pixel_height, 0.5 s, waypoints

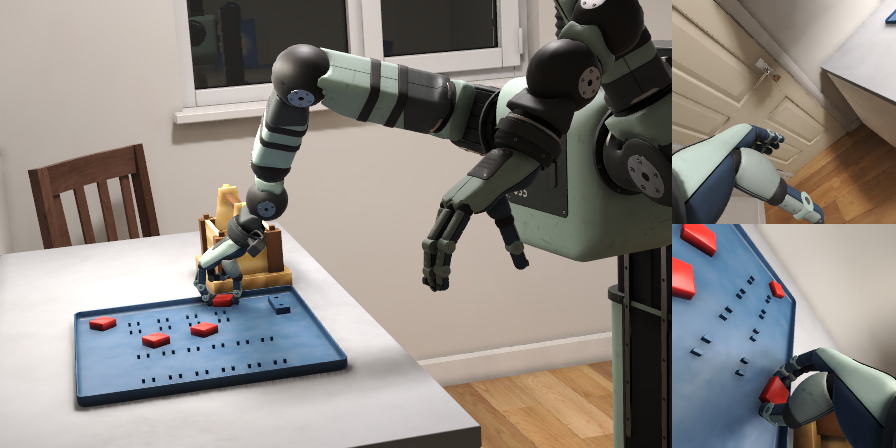R -234 536 1860, 1 99 15, -98 -2 20, 31, tips 13 15 105, 20 58 106, 5 59 105, -8 34 56. L 117 288 1046, 0 100 0, 91 0 41, 81, tips 13 10 103, 18 -89 104, 3 -89 105, -11 -90 102. Base. Camera 554, -1 22 98, 100 7 0

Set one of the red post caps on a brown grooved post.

R219281045500504499482t501519496i499491498m500493498r500500497 L475267266500500500500 B500500500
